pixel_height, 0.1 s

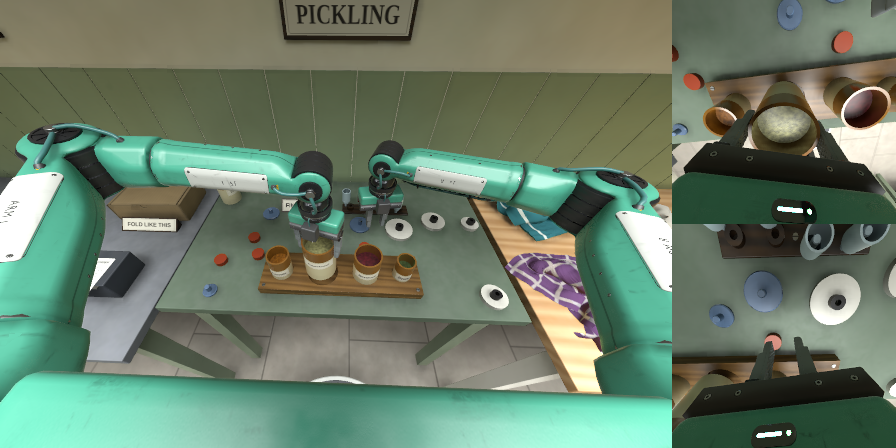R 116 494 451, 0 100 0, 99 0 12, 30. L -42 449 327, 0 100 0, 94 0 -33, 84. Base. Camera 589, 0 75 67, 100 0 0

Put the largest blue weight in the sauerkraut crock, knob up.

R365216073501514500500 L320248139500501500490 B500500500
